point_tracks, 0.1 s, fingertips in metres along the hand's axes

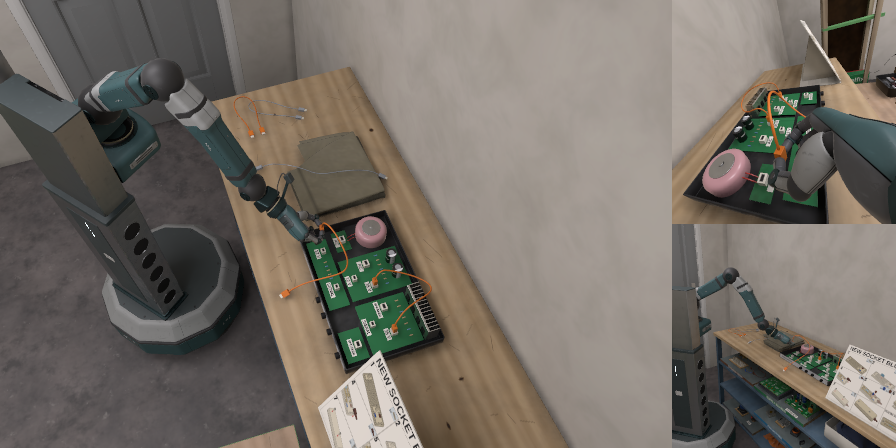R -37 18 1551, 75 12 65, 23 88 -42, 5, tips 18 32 108, 19 57 109, 6 45 63. Base. Camera 1410, 0 -55 -83
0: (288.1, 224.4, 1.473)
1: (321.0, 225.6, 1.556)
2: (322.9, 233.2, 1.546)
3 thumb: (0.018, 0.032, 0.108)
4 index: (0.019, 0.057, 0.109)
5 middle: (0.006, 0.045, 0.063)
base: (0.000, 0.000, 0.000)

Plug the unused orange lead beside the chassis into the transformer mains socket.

0: (293.2, 230.4, 1.509)
1: (326.6, 232.0, 1.587)
2: (328.4, 237.7, 1.577)
3 thumb: (0.019, 0.050, 0.096)
4 index: (0.024, 0.034, 0.091)
5 middle: (0.006, 0.044, 0.063)
